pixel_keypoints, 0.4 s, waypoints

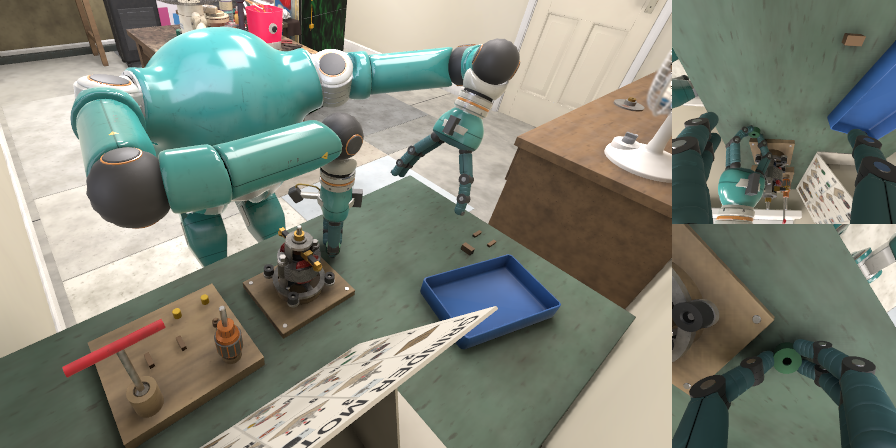R -7 41 738, -6 76 65, 0 -65 76, 18, tips 0 -17 144, 12 17 146, -12 20 146. L 175 -70 711, -38 85 36, 63 53 -57, 126, tips 0 75 145, 12 -74 147, -12 -74 147. Base. Camera 526, 7 -76 -65

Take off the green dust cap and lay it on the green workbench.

R499456500495539503496522497t500499500i500501500m500501500 L623354500i500500500 B500500500
